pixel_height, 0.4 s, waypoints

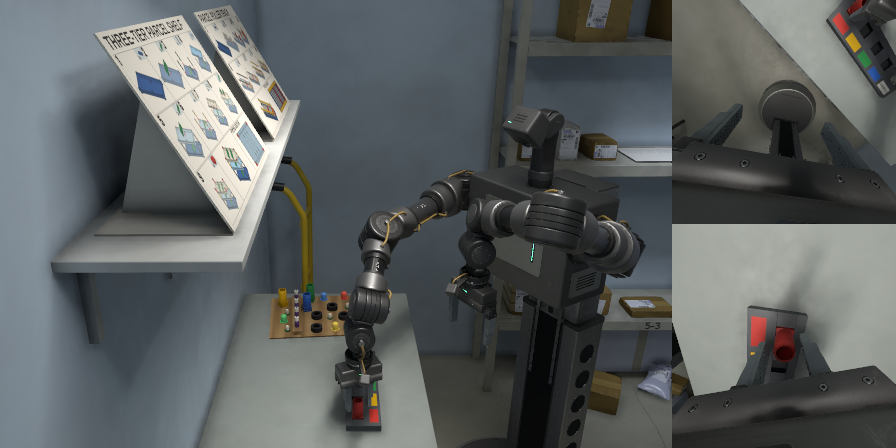R 49 997 1252, 0 100 1, -94 0 -35, 44. L 316 774 1249, 0 100 0, -50 0 87, 110. Base. Camera 1060, 0 37 93, 100 1 0

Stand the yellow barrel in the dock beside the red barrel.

R353382106500511500500 L469327286 B500500500
